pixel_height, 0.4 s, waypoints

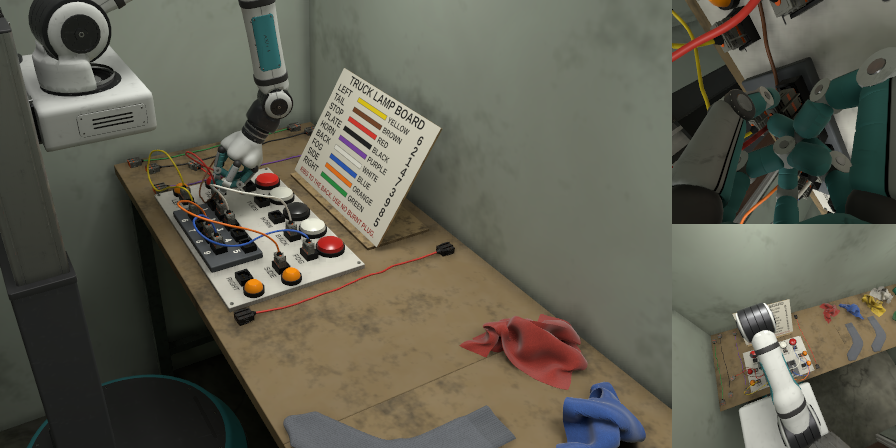R -270 815 1438, -55 83 -14, 53 21 -82, 14, tips 0 -20 151, 25 -10 108, -4 -5 133, -6 18 144, 20 6 93. Base. Camera 894, 0 54 84, 100 -1 0

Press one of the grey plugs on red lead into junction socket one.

R216187078500500500486t500521489m500499499r505479488l499500501 B500500500
